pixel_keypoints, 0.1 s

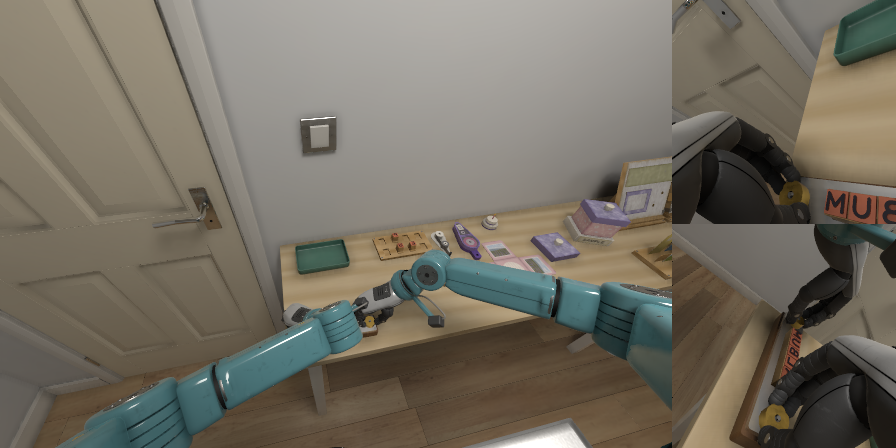R 86 238 651, 0 71 70, -100 -2 2, 18, tips 16 31 124, 24 64 125, 7 65 125. L -76 259 630, 0 71 70, 83 40 -40, 17, tips 16 -32 124, 24 -63 125, 6 -64 125. Base. Head -11 44. Camera 669, 0 -71 -70

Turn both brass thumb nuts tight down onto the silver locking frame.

R539604500538643500529642500t500511497i499495498m500494497 L463623500472665504464656496t502483495i499507498m500511496 B500500500 E500500
